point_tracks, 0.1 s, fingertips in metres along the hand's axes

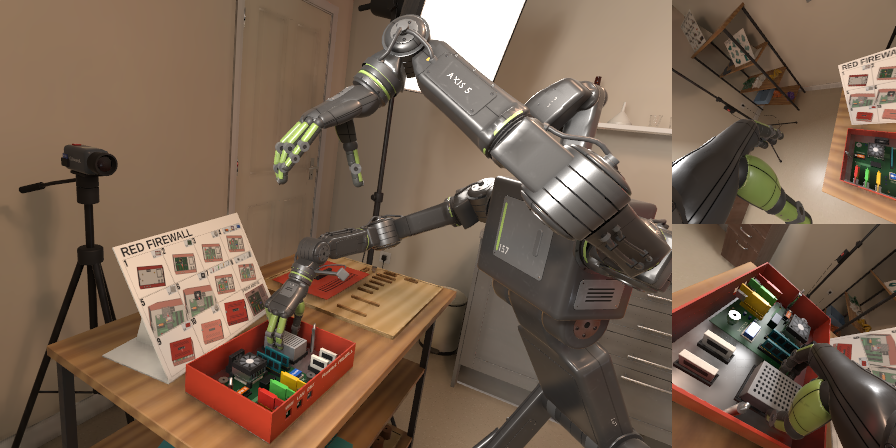R -120 275 990, -11 96 25, -52 16 -84, 44, tips 16 18 124, 24 76 125, 7 76 125, -10 43 55, -22 42 51. L -23 -71 619, -11 96 25, 97 4 25, 96, tips 15 12 123, 21 -106 124, 4 -106 125, -13 -107 122, -28 -104 102. Base. Camera 568, 11 -96 -25
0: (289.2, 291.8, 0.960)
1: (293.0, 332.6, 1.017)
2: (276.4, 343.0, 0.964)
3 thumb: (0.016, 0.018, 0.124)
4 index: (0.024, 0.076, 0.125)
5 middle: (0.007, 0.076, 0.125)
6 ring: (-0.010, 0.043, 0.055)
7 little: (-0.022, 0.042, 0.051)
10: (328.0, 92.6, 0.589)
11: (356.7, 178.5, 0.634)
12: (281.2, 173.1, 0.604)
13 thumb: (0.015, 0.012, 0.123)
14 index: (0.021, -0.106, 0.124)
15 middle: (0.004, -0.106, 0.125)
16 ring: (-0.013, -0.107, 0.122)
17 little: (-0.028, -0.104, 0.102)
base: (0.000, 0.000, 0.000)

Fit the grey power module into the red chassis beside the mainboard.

0: (288.8, 296.5, 0.963)
1: (290.9, 338.0, 1.014)
2: (278.4, 346.2, 0.974)
3 thumb: (0.018, 0.056, 0.111)
4 index: (0.022, 0.055, 0.120)
5 middle: (0.005, 0.057, 0.119)
6 ring: (-0.010, 0.044, 0.055)
10: (327.6, 92.8, 0.589)
11: (356.4, 178.6, 0.634)
12: (280.9, 173.3, 0.604)
